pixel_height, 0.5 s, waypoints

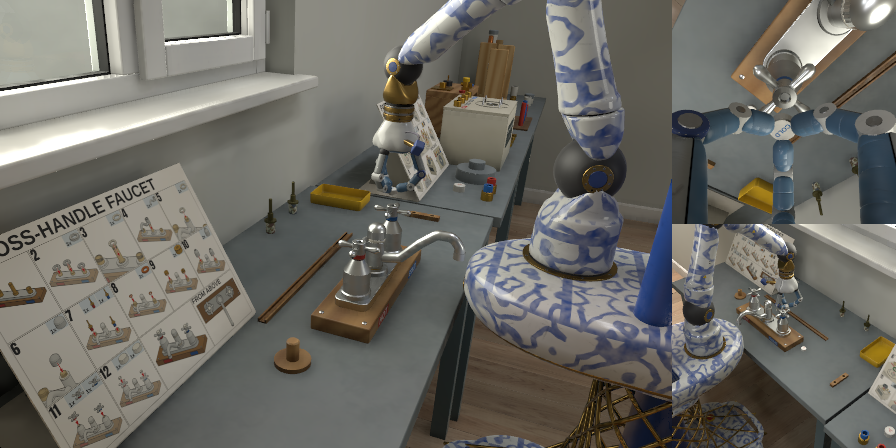R 132 379 1105, 0 100 0, -99 -1 15, 17, tips 0 -18 132, 14 7 132, -15 8 132. Base. Camera 556, 2 38 92, 100 -5 0

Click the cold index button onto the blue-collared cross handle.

R392201159500502500485t500504497i495496496m506496496 B500500500
